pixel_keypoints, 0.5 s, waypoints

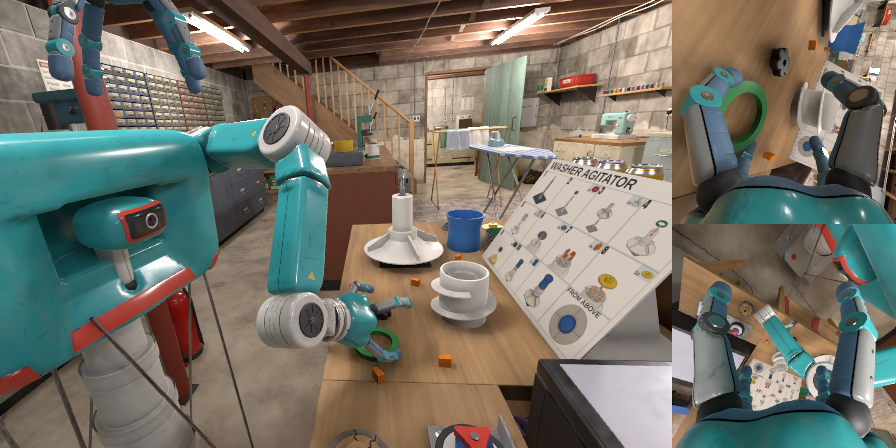R -202 -153 315, 8 95 30, 33 -31 89, 126, tips 0 -73 123, 72 0 123, 0 72 123, -72 0 123. L 82 170 545, 64 21 73, -32 -79 52, 105, tips 0 57 123, 61 0 122, 0 -61 122, -57 0 123. Base. Camera 380, -8 -95 -30

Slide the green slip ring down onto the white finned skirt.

R271104500 L502613501532575494557660508t500500500i484500502m500517503r499500500 B500500500
